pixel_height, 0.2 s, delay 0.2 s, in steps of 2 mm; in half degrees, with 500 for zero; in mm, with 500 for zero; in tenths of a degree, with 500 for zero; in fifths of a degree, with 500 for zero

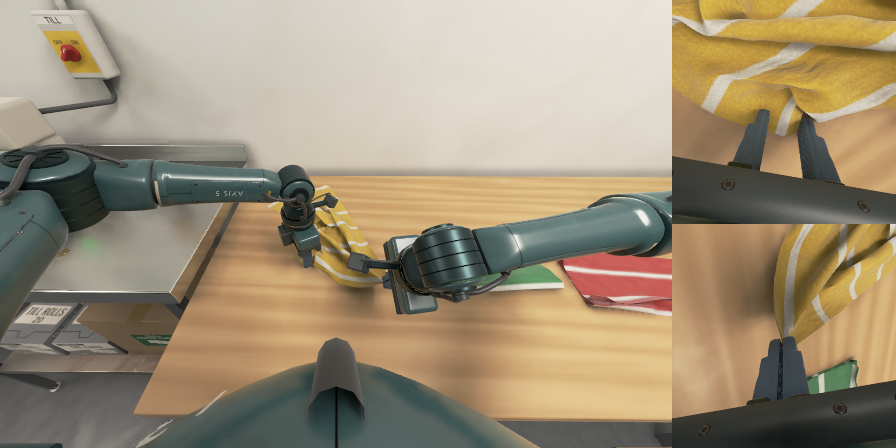R 102 385 251, -9 89 45, -12 -45 88, 1. L -77 448 361, -1 100 2, 45 2 -89, 30. Base. Head 0 43. Camera 1282, 0 68 73, 100 0 0

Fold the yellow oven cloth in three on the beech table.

R388280448500500500499 L303256415500500500496 B500500500
